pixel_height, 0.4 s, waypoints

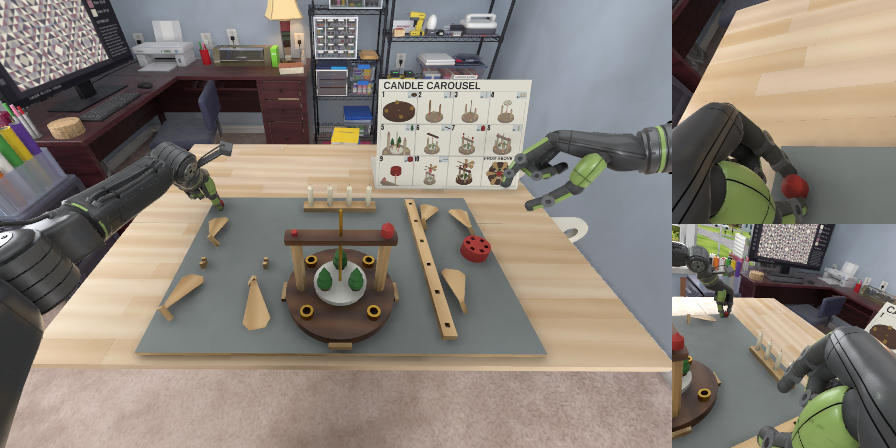R 286 260 365, -55 83 -2, -59 -37 72, 20, tips 15 23 124, 16 71 125, 6 44 74, -10 40 66, -21 39 59. L -319 473 616, 18 98 11, 50 0 -87, 7, tips 15 -28 125, 18 -57 125, 7 -44 68, -10 -40 61, -21 -39 55. Base. Head 0 42. Camera 500, 0 67 74, 100 0 0

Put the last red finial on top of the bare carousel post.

R520190241t500500500i500500500m500500500r500500499l500500500 L215196047500500500493t503482495i501513495m500500497r500499497l500499497 B500500500
